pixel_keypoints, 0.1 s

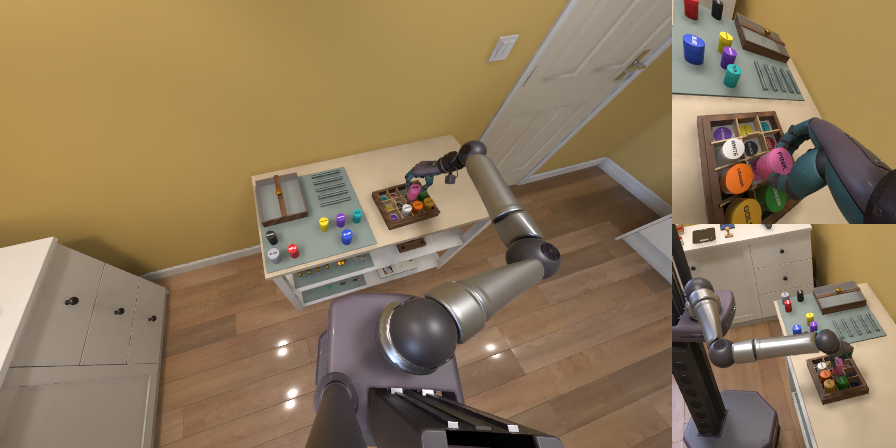R 321 -147 899, 1 53 85, -88 -40 26, 33, tips 15 23 124, 25 70 125, 5 70 125, -10 42 56, -22 42 51. Base. Camera 813, 0 -52 -86

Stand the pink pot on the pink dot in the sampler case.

R584422539580455537571450532t505542482i496476492m500479491r500500500l501499501 B500500500
